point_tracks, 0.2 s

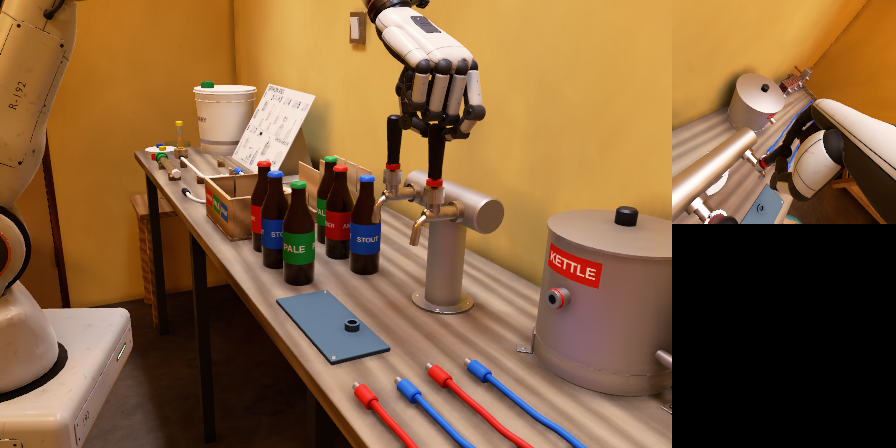R 148 -123 897, 0 94 33, 66 25 -71, 10, tips 25 44 154, 25 87 156, 9 64 89, -14 61 79, -31 59 72. Base. Camera 467, 1 -95 -31
0: (439.1, 56.9, 0.857)
1: (426.6, 138.7, 0.907)
2: (442.4, 141.8, 0.886)
3: (0.025, 0.044, 0.154)
4: (0.025, 0.087, 0.156)
5: (0.009, 0.064, 0.089)
6: (-0.014, 0.061, 0.079)
7: (-0.031, 0.059, 0.072)
base: (0.000, 0.000, 0.000)

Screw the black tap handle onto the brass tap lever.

0: (439.7, 57.0, 0.860)
1: (430.9, 139.3, 0.906)
2: (438.2, 141.5, 0.888)
3: (0.025, 0.053, 0.151)
4: (0.027, 0.077, 0.152)
7: (-0.030, 0.059, 0.072)
